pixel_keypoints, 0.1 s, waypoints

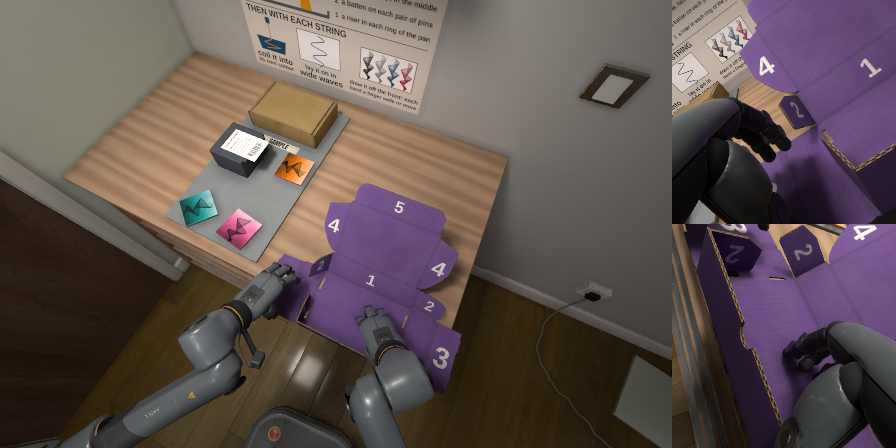R 79 270 705, 5 56 83, -22 -80 55, 96, tips 17 -17 120, 29 109 122, 6 108 121, -18 106 121. L -120 166 738, 24 27 93, -43 89 -15, 67, tips 17 -5 124, 27 -89 125, 6 -89 125, -16 -89 121. Base. Camera 1636, -3 -45 -89

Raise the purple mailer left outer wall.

R537654518542720509528643514t500501501i500500500m500504501r500500500 L400620482416655479438598486t500508500i501493500m500492500r499492500 B500500500
